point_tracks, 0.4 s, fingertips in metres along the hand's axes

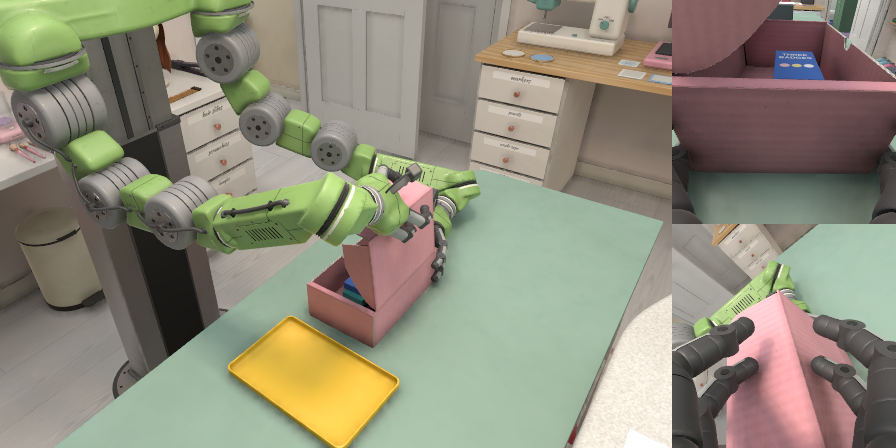R 116 -37 902, 48 -7 87, 56 79 -24, 43, tips 18 -29 146, 18 30 146, -18 30 146, -18 -30 146. L 135 68 1094, -60 60 -53, -79 -34 51, 126, tips 18 80 140, 18 -77 141, -18 -77 143, -18 80 141. Base. Camera 1517, -3 -82 -57
0: (374.2, 204.1, 0.797)
1: (392.9, 186.6, 0.910)
2: (415.0, 216.0, 0.894)
3 thumb: (0.018, -0.029, 0.146)
4 index: (0.018, 0.030, 0.146)
5 middle: (-0.018, 0.030, 0.146)
6 ring: (-0.018, -0.030, 0.146)
10: (430.4, 221.1, 1.157)
11: (371.5, 243.5, 1.131)
12: (432.3, 269.7, 1.056)
13 thumb: (0.018, 0.080, 0.140)
14 index: (0.018, -0.077, 0.141)
15 middle: (-0.018, -0.077, 0.143)
16 ring: (-0.018, 0.080, 0.141)
base: (0.000, 0.000, 0.000)

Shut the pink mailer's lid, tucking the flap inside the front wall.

0: (350.5, 202.4, 0.826)
1: (367.9, 194.6, 0.944)
2: (396.9, 212.5, 0.918)
10: (430.3, 221.0, 1.157)
11: (371.5, 243.7, 1.132)
12: (432.3, 269.6, 1.056)
13 thumb: (0.018, 0.070, 0.144)
14 index: (0.019, -0.059, 0.147)
15 middle: (-0.017, -0.031, 0.150)
16 ring: (-0.017, 0.031, 0.150)
